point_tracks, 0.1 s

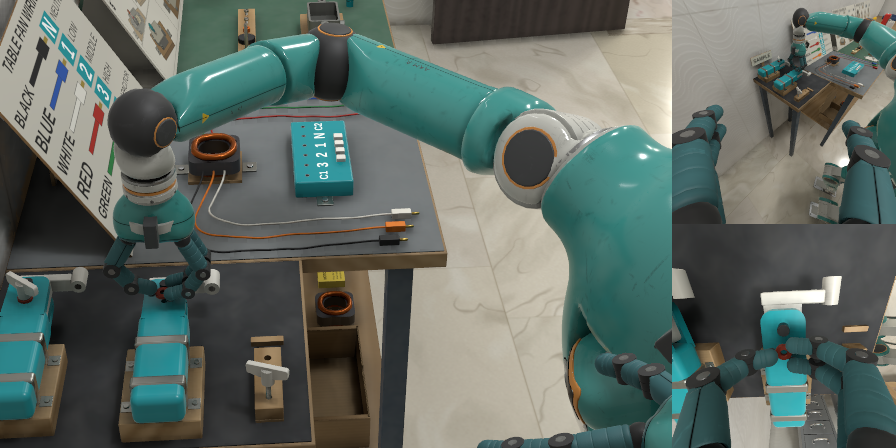R -205 82 1268, 0 81 59, 100 -4 6, 8, tips 0 -15 130, 12 10 131, -12 10 131. L 164 138 783, -67 1 74, 68 -39 62, 126, tips 0 75 145, 12 -74 147, -12 -74 147. Base. Camera 907, 0 -80 -60
0: (152.1, 209.8, 1.196)
1: (150.2, 292.7, 1.267)
2: (173.7, 291.7, 1.268)
3: (0.000, -0.015, 0.130)
4: (0.012, 0.010, 0.131)
5: (-0.012, 0.010, 0.131)
10: (711.6, 434.5, 0.694)
11: (611.1, 365.0, 0.828)
12: (500.3, 465.6, 0.738)
13: (0.000, 0.075, 0.145)
14: (0.012, -0.074, 0.147)
15: (-0.012, -0.074, 0.147)
base: (0.000, 0.000, 0.000)

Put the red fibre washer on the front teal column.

0: (152.4, 210.6, 1.197)
1: (153.5, 293.2, 1.268)
2: (170.5, 292.5, 1.269)
3: (0.000, -0.010, 0.128)
4: (0.012, 0.006, 0.129)
5: (-0.012, 0.007, 0.130)
10: (711.5, 434.6, 0.694)
11: (611.1, 365.0, 0.828)
12: (500.3, 465.7, 0.738)
